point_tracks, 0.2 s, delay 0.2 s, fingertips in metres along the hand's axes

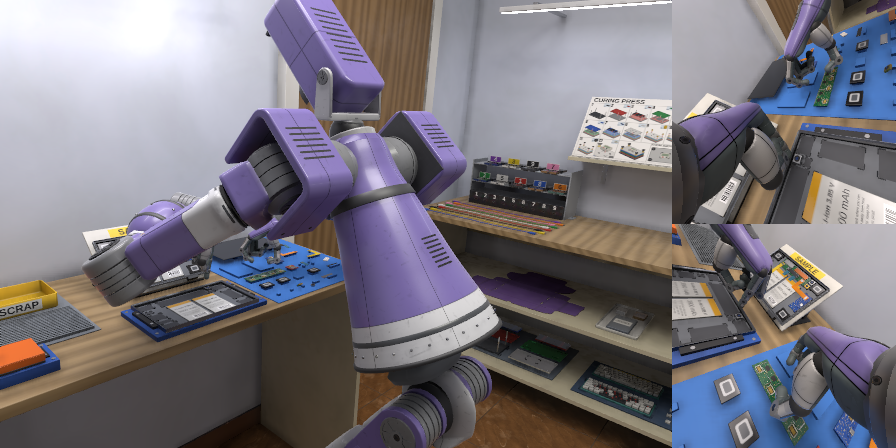R -211 114 1380, -6 99 11, -99 -7 11, 22, tips 16 21 107, 17 73 107, 6 44 74, -10 40 66. L -332 129 1255, -5 96 26, 5 26 -96, 0, tips 21 -44 80, 17 -48 124, 7 -43 74, -10 -40 66. Base. Camera 1316, 5 -97 -25
0: (261.2, 221.3, 1.367)
1: (266.9, 264.5, 1.378)
2: (252.2, 263.3, 1.383)
3 thumb: (0.016, 0.021, 0.107)
4 index: (0.017, 0.073, 0.107)
5 middle: (0.006, 0.044, 0.074)
6 ring: (-0.010, 0.040, 0.066)
10: (203.8, 228.4, 1.224)
11: (203.7, 275.2, 1.245)
12: (205.4, 272.4, 1.265)
13 thumb: (0.021, -0.044, 0.080)
14 index: (0.017, -0.048, 0.124)
15 middle: (0.007, -0.043, 0.074)
16 ring: (-0.010, -0.040, 0.066)
base: (0.000, 0.000, 0.000)

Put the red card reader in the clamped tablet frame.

0: (276.9, 219.9, 1.397)
1: (281.1, 262.1, 1.411)
2: (268.4, 259.6, 1.427)
6 ring: (-0.010, 0.040, 0.065)
10: (203.6, 228.4, 1.224)
11: (203.5, 275.2, 1.245)
12: (205.2, 272.4, 1.264)
13 thumb: (0.022, -0.044, 0.080)
14 index: (0.017, -0.048, 0.125)
16 ring: (-0.009, -0.041, 0.066)
